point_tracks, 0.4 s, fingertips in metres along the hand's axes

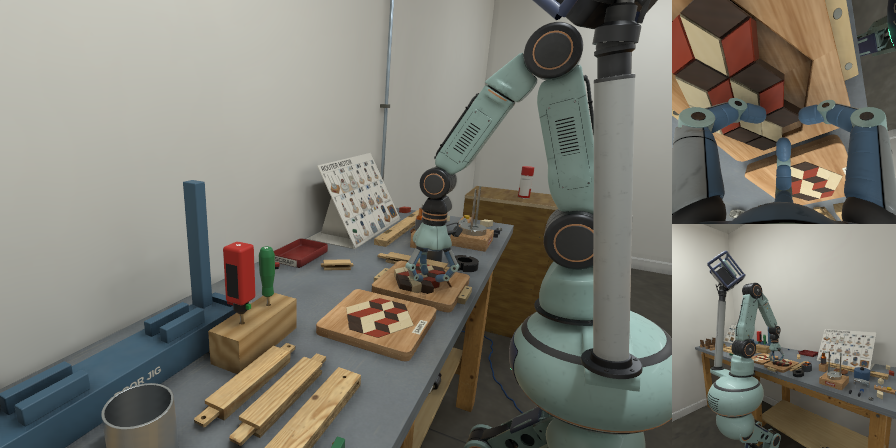R 234 140 1090, -4 96 28, 6 29 -96, 40, tips 0 -30 133, 23 13 132, -24 14 132. Base. Camera 487, 2 -96 -29
0: (431.6, 233.1, 1.056)
1: (423.8, 273.3, 1.119)
2: (429.9, 283.0, 1.061)
3 thumb: (0.000, -0.030, 0.133)
4 index: (0.023, 0.013, 0.132)
5 middle: (-0.024, 0.014, 0.132)
base: (0.000, 0.000, 0.000)

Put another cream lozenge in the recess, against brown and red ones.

0: (422.0, 194.0, 1.079)
1: (415.5, 235.3, 1.144)
2: (420.0, 243.3, 1.082)
3 thumb: (0.000, -0.031, 0.132)
4 index: (0.027, 0.015, 0.132)
5 middle: (-0.026, 0.015, 0.132)
